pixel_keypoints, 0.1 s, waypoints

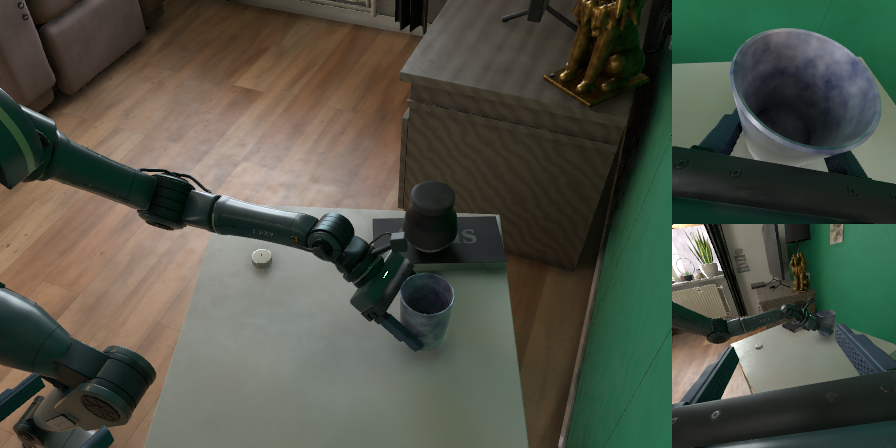R -286 198 676, 59 -54 61, 81 34 -49, 110. L 145 161 1039, 73 67 10, -49 62 -62, 77. Camera 1357, -3 -71 -71

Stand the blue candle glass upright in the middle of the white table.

R131888500 L495553521537654524559599517
